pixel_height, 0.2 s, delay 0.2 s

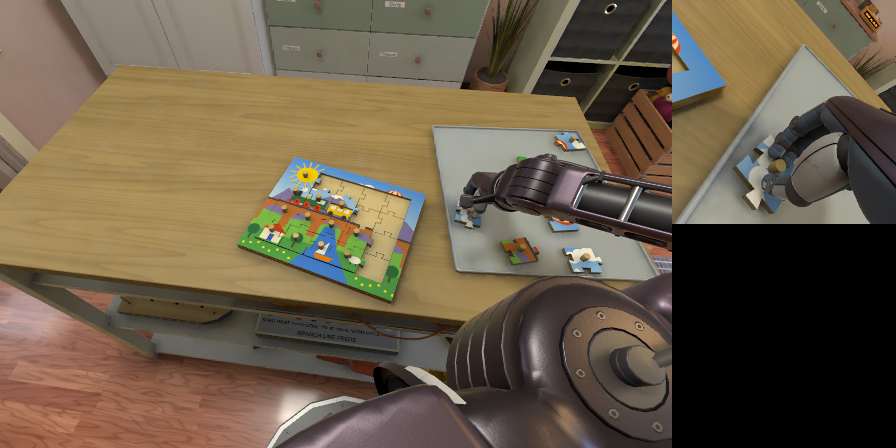R 259 504 388, 0 100 0, 7 0 100, 13, tips 13 25 104, 20 51 105, 5 51 105, -8 34 55, -18 33 50. Base. Head -34 55. Camera 530, 0 82 57, 100 0 0

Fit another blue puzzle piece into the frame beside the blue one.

R470209026500500500492t500505500i499496500m500497500r500500500l501500499 B500500500
